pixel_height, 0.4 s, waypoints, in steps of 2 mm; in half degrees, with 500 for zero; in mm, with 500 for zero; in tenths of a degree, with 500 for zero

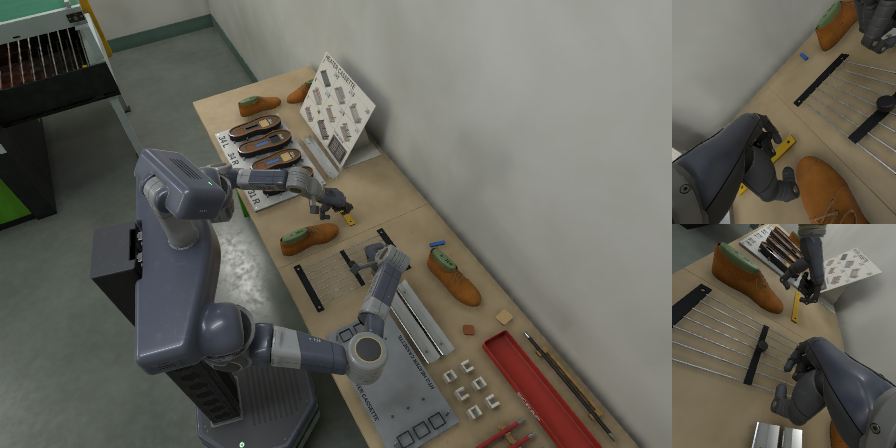R 88 1207 754, 1 100 0, -27 0 96, 11, tips 18 29 107, 17 65 108, 7 44 74, -10 40 66, -22 39 60. L -30 1207 970, 1 100 0, -96 1 -26, 24, tips 17 -19 107, 16 -74 107, 6 -43 74, -10 -40 66, -21 -40 60. Base. Camera 2129, -2 79 61, 100 2 0

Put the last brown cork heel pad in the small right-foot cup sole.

R372268461500500500499t500500500i500499500m500500500r500500500l501501499 L335216461500500500499t500500500i500501500m500500500r500500500l500500500 B543400477
